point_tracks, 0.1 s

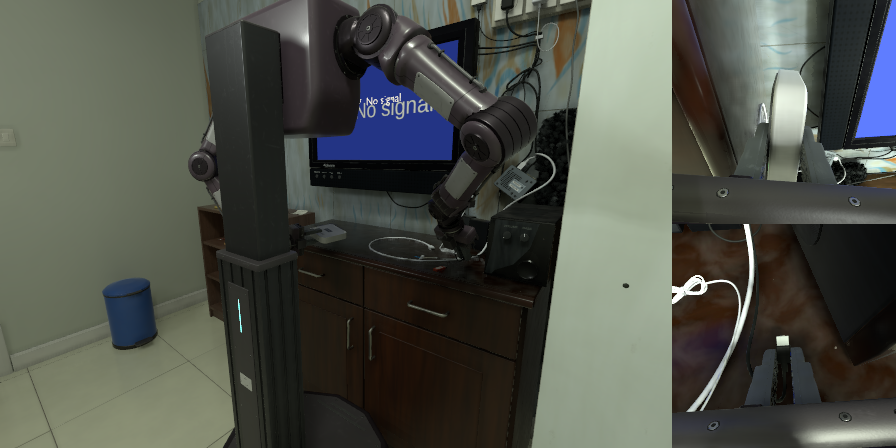R 393 96 999, 48 70 54, 58 21 -79, 12. L -68 42 1237, 82 -18 55, 3 -94 -35, 27. Base. Camera 1145, -2 -98 -22
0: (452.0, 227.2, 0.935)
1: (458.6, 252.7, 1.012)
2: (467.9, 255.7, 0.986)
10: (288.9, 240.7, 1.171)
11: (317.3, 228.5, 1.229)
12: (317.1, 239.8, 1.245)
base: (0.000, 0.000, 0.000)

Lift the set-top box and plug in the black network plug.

0: (447.7, 231.1, 0.929)
1: (457.1, 248.7, 1.017)
2: (463.4, 250.2, 1.002)
10: (298.6, 237.0, 1.172)
11: (328.9, 228.0, 1.214)
12: (328.7, 232.4, 1.225)
